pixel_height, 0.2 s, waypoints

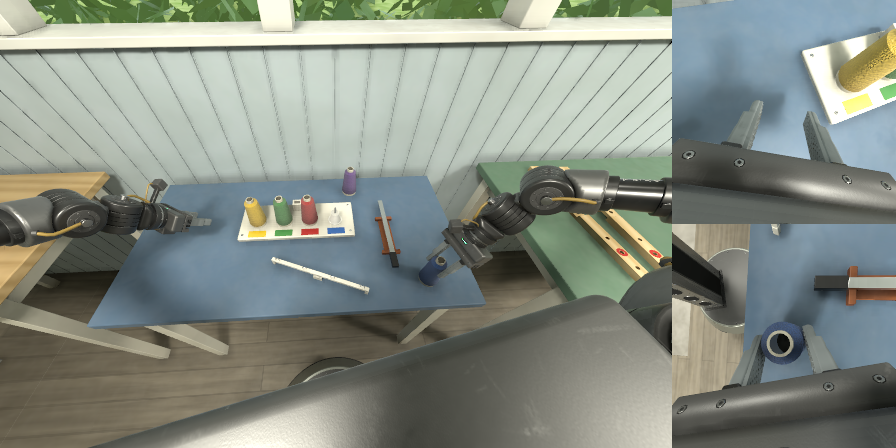R 279 555 291, -48 86 -16, -30 0 95, 45. L -430 546 450, 30 76 57, 89 0 -46, 50. Base. Head -14 52. Camera 639, 0 79 62, 100 0 0

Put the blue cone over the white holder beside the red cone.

R434258102501503499488 L199218094500500500500 B500500500
